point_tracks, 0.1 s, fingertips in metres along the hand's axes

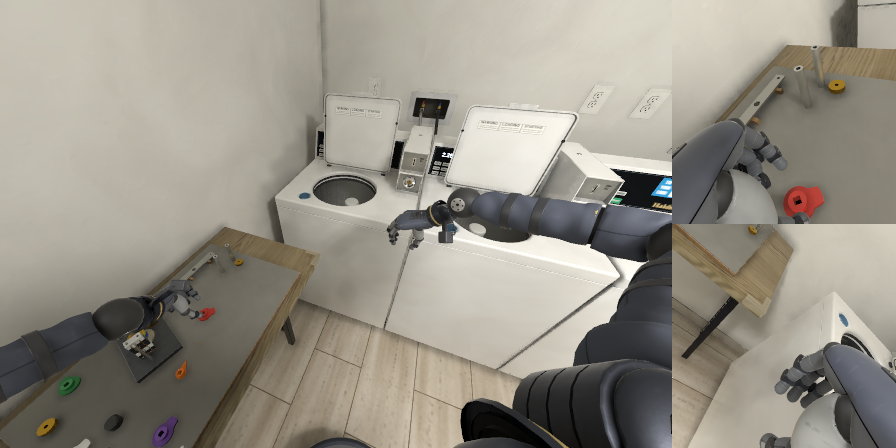R 209 60 698, 3 67 74, -90 -31 32, 39, tips 15 19 125, 21 74 126, 4 74 125, -12 74 122, -28 76 110. L -392 231 633, 28 62 73, 50 56 -66, 29, tips 15 -17 124, 15 -77 125, 6 -43 74, -10 -40 66, -21 -39 60. Base. Camera 1511, 0 -76 -65
0: (410.5, 215.2, 0.609)
1: (411.7, 245.4, 0.688)
2: (392.8, 238.9, 0.707)
3 thumb: (0.015, 0.019, 0.125)
4 index: (0.021, 0.074, 0.126)
5 middle: (0.004, 0.074, 0.125)
6 ring: (-0.012, 0.074, 0.122)
7 little: (-0.028, 0.076, 0.110)
10: (160.2, 287.3, 0.544)
11: (197.1, 311.8, 0.616)
12: (195.6, 297.9, 0.649)
13 thumb: (0.015, -0.017, 0.124)
14 index: (0.015, -0.077, 0.125)
15 middle: (0.006, -0.043, 0.074)
16 ring: (-0.010, -0.040, 0.066)
17 little: (-0.021, -0.039, 0.060)
base: (0.000, 0.000, 0.000)

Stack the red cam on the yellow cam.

0: (410.5, 215.1, 0.609)
1: (411.7, 245.4, 0.688)
2: (392.8, 238.9, 0.707)
4 index: (0.021, 0.075, 0.126)
10: (167.3, 282.7, 0.553)
11: (195.4, 312.8, 0.617)
12: (197.7, 297.5, 0.653)
15 middle: (0.006, -0.043, 0.073)
17 little: (-0.021, -0.039, 0.059)
